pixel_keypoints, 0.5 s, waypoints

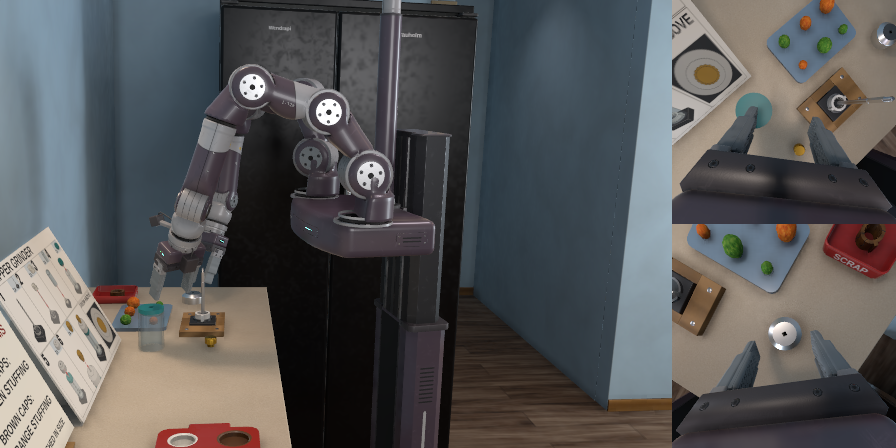R -375 142 1971, -29 95 -13, -74 -14 65, 72. L -368 145 1615, -32 83 47, 70 -13 70, 72. Base. Camera 1456, 4 -98 -18

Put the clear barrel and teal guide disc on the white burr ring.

R376514500 L338531484337593481307606473 B500500500
